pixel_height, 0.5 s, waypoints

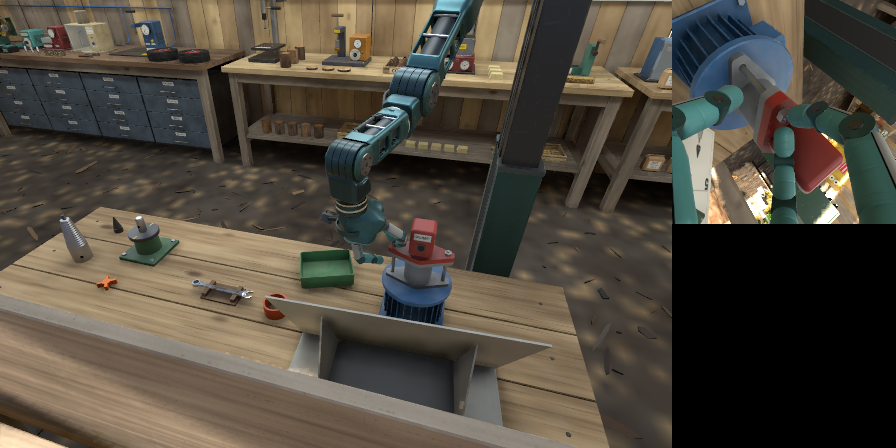R 116 483 641, 61 72 34, 63 -70 34, 33, tips 0 -47 153, 11 6 151, -12 7 152. Base. Camera 692, -1 56 83, 100 1 0

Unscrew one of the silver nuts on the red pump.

R391239213499502500501t500500500i501500501m500500500 B500500500
